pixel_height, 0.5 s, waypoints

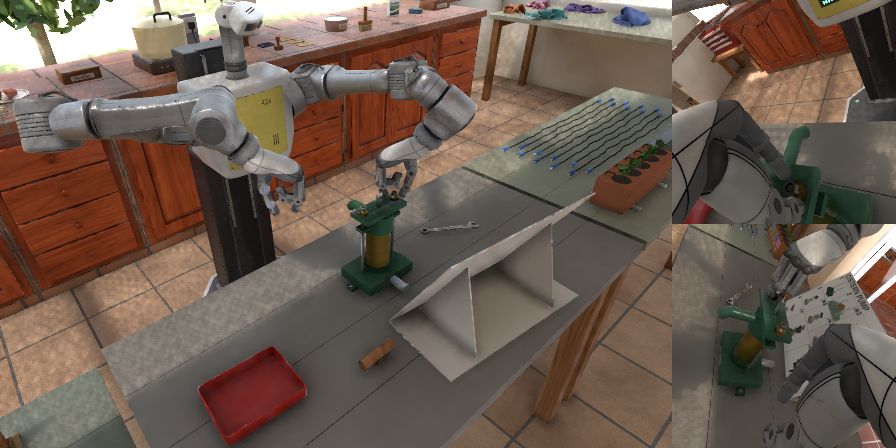R -120 501 788, 0 100 1, 98 0 18, 12, tips 15 31 135, 17 71 136, 7 47 80, -11 43 71. L 121 541 911, 0 100 0, 99 0 -13, 10, tips 15 -32 135, 16 -70 136, 6 -47 80, -11 -43 71. Base. Camera 765, -2 57 82, 100 3 0

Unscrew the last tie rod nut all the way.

R284206264500500500499t500500500i500500500m500500500r500500500 L393190224500499500490t501496499i501511500m500500500r500500500 B500500500
